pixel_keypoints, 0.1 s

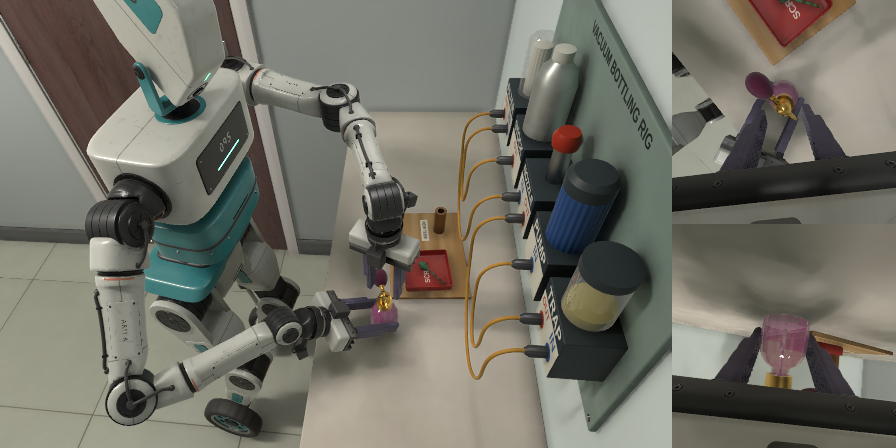R 112 208 1127, 84 1 54, -40 -66 64, 60. L 103 133 1042, 8 67 74, 86 33 -38, 51. Base. Camera 1012, -8 -67 -74

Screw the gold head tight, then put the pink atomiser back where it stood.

R504641500554650504541617496 L547539500563592509530592491 B500500500
